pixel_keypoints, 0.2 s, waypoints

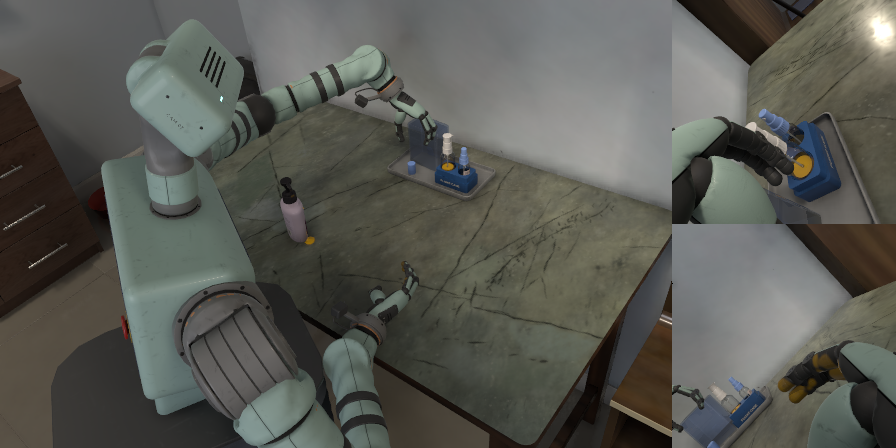R 94 89 1127, -12 -67 74, 98 -18 -1, 43, tips -22 21 90, 18 76 105, 4 77 105. L 185 -201 1409, 14 78 61, -91 -15 39, 48, tips 13 -9 105, 17 -69 105, 4 -69 105. Base. Camera 887, -14 -76 -64

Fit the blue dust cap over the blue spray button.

R561643500534572500564564500t500500500i500500500m500500500 L571316520561378522586386519t500500500i500500500m500500500 B500500500
